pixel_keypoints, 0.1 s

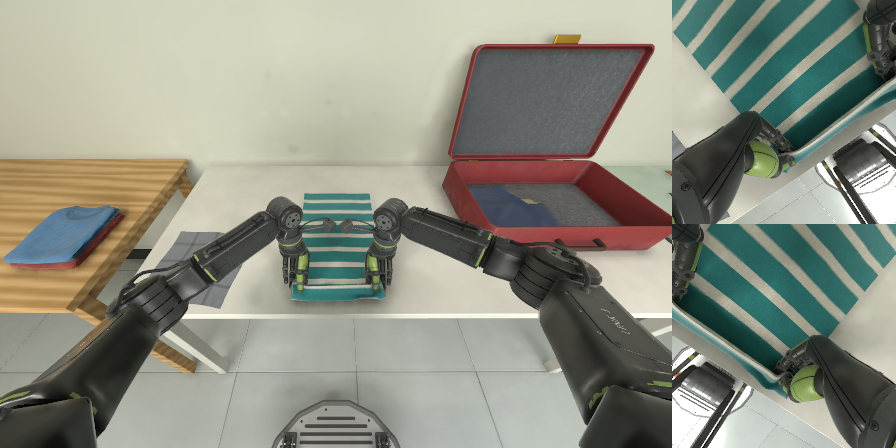R 103 172 651, -1 100 3, -6 -3 100, 0, tips 10 45 122, 24 53 125, 5 60 128, -13 48 122, -28 51 110. L -95 168 652, 0 100 3, -8 3 -100, 0, tips 16 -36 126, 22 -51 126, 8 -51 127, -13 -47 121, -28 -49 109. Base. Head 0 46. Camera 625, 0 -69 -72

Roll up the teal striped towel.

R538527506537593507536590507t509528485i495483492m500484492r500499500l500500500 L464525505464591513464588500t504459479i497523489m497513493r500499500l500500500 E500500
